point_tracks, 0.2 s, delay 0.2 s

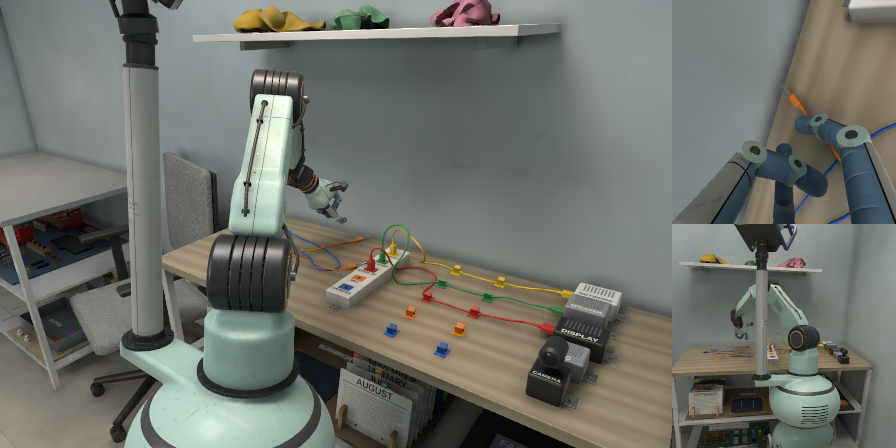R 15 -30 1440, 57 51 65, -57 81 -14, 32, tips 0 29 102, 19 10 146, -18 11 147. Base. Camera 622, -3 -93 -37
0: (316.4, 190.7, 1.362)
1: (344.9, 206.0, 1.443)
2: (335.1, 219.9, 1.436)
3: (0.000, 0.029, 0.102)
4: (0.019, 0.010, 0.146)
5: (-0.018, 0.011, 0.147)
base: (0.000, 0.000, 0.000)

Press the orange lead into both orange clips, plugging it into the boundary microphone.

0: (317.6, 203.6, 1.404)
1: (347.7, 220.9, 1.471)
2: (336.6, 233.6, 1.468)
3: (0.000, 0.029, 0.103)
5: (-0.018, 0.010, 0.146)
